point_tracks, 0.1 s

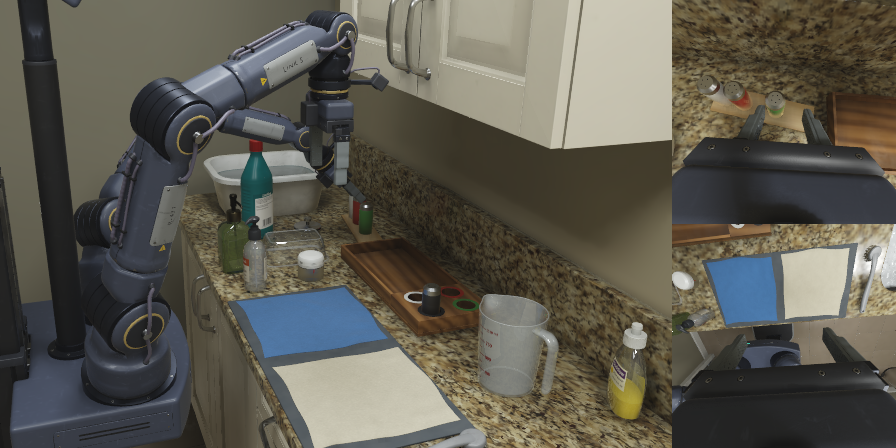R -14 -96 1232, -2 94 35, 35 33 -88, 110. L 52 -79 1916, 61 62 48, 35 33 -88, 54. Base. Camera 717, 2 -94 -35
0: (328.1, 96.5, 1.190)
1: (314.3, 157.1, 1.289)
2: (340.4, 177.2, 1.175)
10: (326.6, 163.2, 1.858)
11: (359.9, 197.4, 1.884)
12: (349.5, 189.2, 1.948)
base: (0.000, 0.000, 0.000)

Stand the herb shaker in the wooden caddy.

0: (328.0, 96.6, 1.190)
1: (314.2, 157.2, 1.289)
2: (340.2, 177.3, 1.175)
10: (325.2, 164.6, 1.874)
11: (358.3, 198.4, 1.900)
12: (348.0, 190.2, 1.965)
base: (0.000, 0.000, 0.001)
